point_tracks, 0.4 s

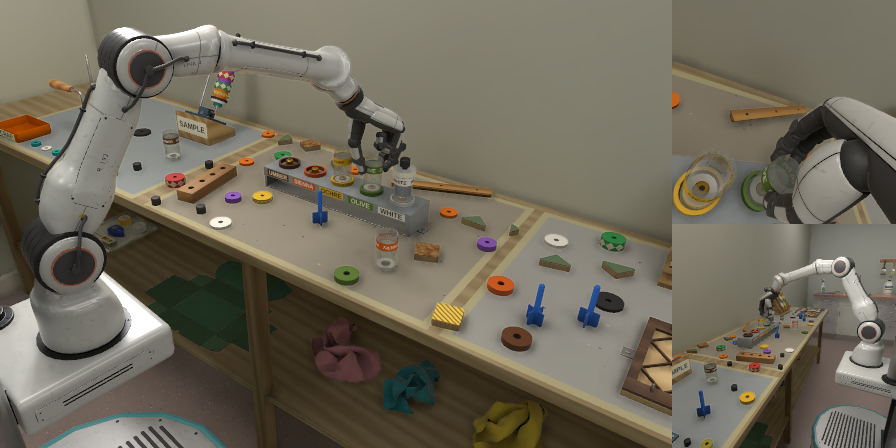R 93 -147 1412, 0 86 51, 89 -23 39, 36, tips 21 35 176, 35 93 178, 8 93 177, -14 61 80, -31 59 72. Base. Camera 1518, 1 -86 -50
0: (374.4, 117.1, 1.351)
1: (362.8, 165.7, 1.401)
2: (382.5, 161.4, 1.423)
3: (0.021, 0.035, 0.176)
4: (0.035, 0.093, 0.178)
5: (0.008, 0.093, 0.177)
6: (-0.014, 0.061, 0.080)
7: (-0.031, 0.059, 0.072)
base: (0.000, 0.000, 0.000)

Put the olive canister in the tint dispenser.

0: (373.5, 124.4, 1.359)
1: (364.2, 171.9, 1.411)
2: (378.7, 168.8, 1.427)
3: (0.025, 0.071, 0.165)
4: (0.031, 0.073, 0.172)
5: (0.008, 0.079, 0.172)
6: (-0.015, 0.061, 0.080)
7: (-0.030, 0.059, 0.073)
